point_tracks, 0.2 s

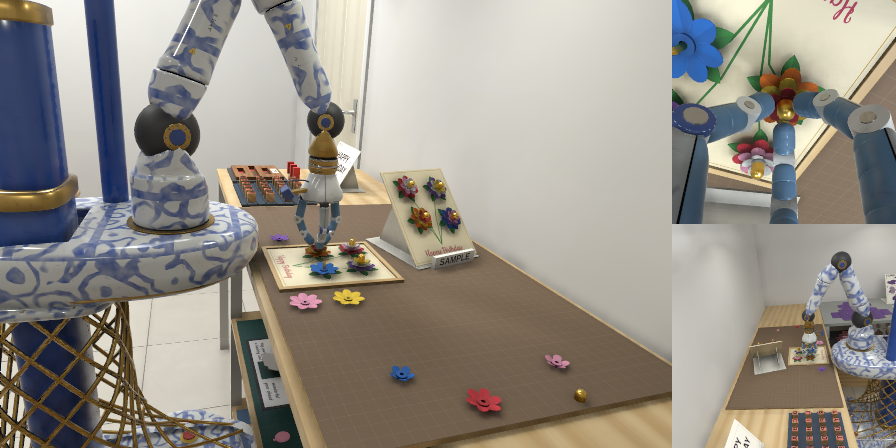R -38 33 987, -7 94 32, -21 -33 92, 17, tips 0 -17 146, 14 8 146, -15 8 147. Base. Camera 402, 7 -95 -32
0: (320.8, 184.2, 0.949)
1: (318.9, 241.7, 0.970)
2: (315.9, 235.5, 1.004)
3: (0.000, -0.017, 0.146)
4: (0.014, 0.008, 0.146)
5: (-0.015, 0.008, 0.147)
base: (0.000, 0.000, 0.000)

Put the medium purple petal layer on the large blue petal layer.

0: (320.9, 182.9, 0.948)
1: (319.1, 240.5, 0.969)
2: (315.9, 234.2, 1.004)
4: (0.015, 0.009, 0.146)
